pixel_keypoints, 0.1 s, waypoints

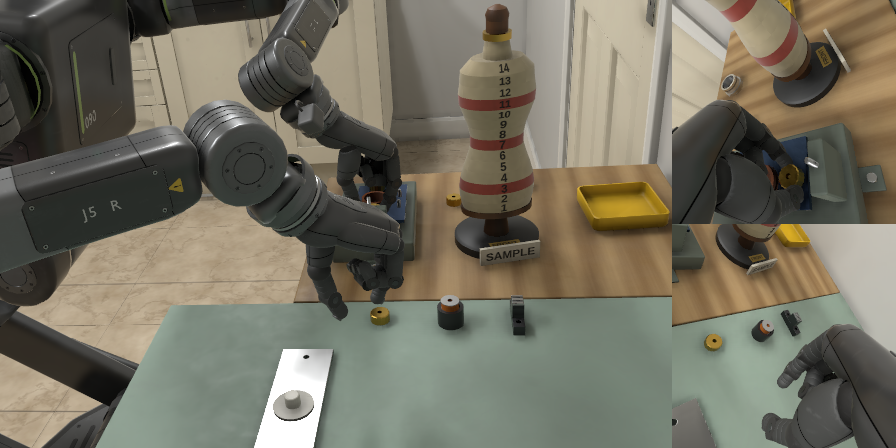R 22 74 725, 10 87 49, 88 -31 37, 15, tips 15 26 124, 15 68 126, 7 43 74, -10 40 66, -21 39 60. L 50 -25 990, 10 87 47, -96 20 -17, 8, tips 14 -30 124, 15 -62 125, 6 -44 68, -10 -40 60, -21 -39 54. Base. Camera 518, -10 -87 -48

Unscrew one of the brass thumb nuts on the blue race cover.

R510451499505621499539600501t500500500i500500500m500500500r500500500l500500500 L529347499531475496541466503t500499499i500501500m500500501r500500500l501500500 B500500500
